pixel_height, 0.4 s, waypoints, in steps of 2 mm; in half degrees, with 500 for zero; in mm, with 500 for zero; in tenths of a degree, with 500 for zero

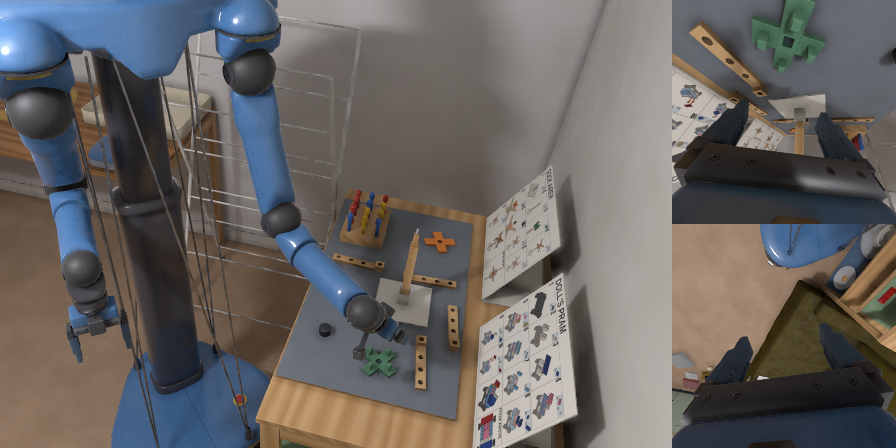R -452 1063 829, 6 99 -13, 90 0 43, 94. L 211 1100 961, 38 78 50, -76 -4 65, 94. Base. Camera 2004, 4 63 78, 100 -7 0

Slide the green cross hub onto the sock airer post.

R103347471 L381346429484512508500 B500500500
